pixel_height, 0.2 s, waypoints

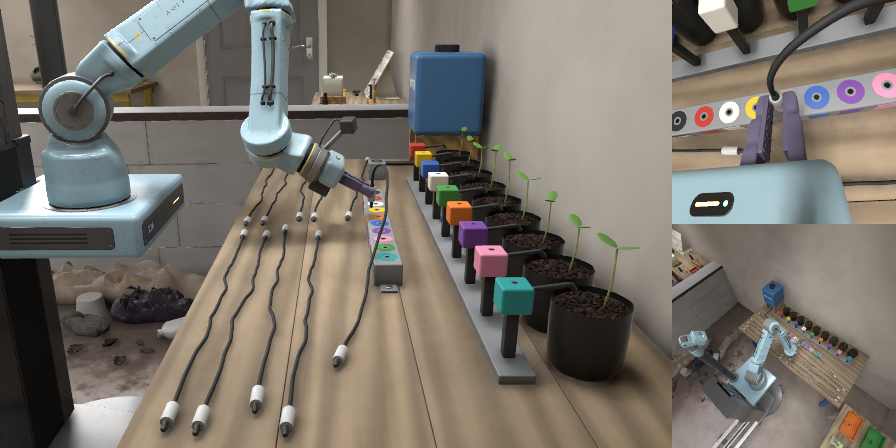R 53 273 1017, 88 47 -1, -1 0 -100, 11. Base. Camera 359, 0 31 95, 100 1 0

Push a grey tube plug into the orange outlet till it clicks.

R373198071500500500489 B500500500
